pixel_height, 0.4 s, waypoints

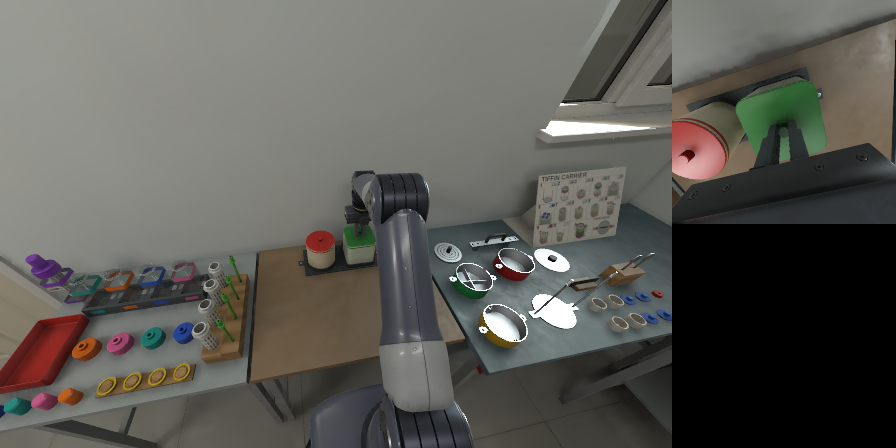R 89 637 656, 0 100 0, 98 0 18, 15. Base. Camera 768, 0 67 74, 100 0 0

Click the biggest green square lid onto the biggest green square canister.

R359232132500500500515 B500500500
